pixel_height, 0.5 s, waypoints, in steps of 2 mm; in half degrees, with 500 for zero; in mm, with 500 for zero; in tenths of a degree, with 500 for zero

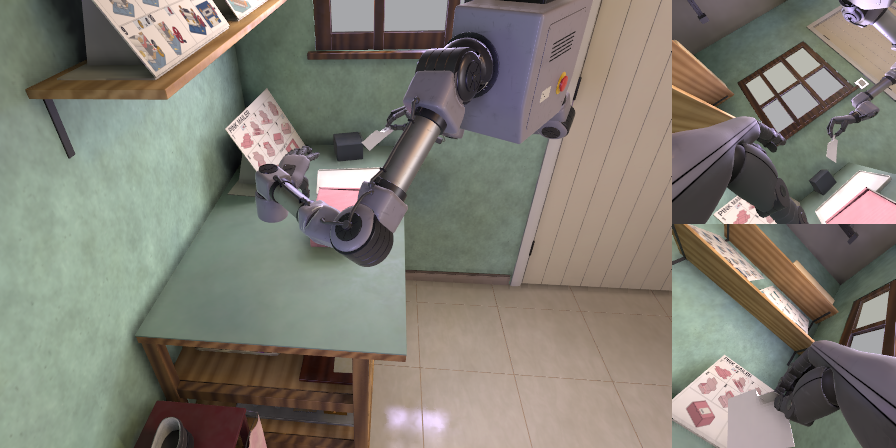R 169 631 1477, -86 47 21, -46 -88 11, 0, tips 15 44 123, 21 53 125, 5 52 124, -11 50 121, -29 51 110. L -95 596 1077, 22 61 76, -18 79 -59, 96, tips 15 12 123, 26 -105 124, 5 -106 126, -16 -107 122, -40 -102 103. Base. Camera 1653, -2 58 81, 100 4 0

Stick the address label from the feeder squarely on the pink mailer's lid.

R389125511500500500500t503509497i499490496m500497498r500500500l500501500 L309174529t500500500i500500500m500500500r500500500l500500500 B432636485
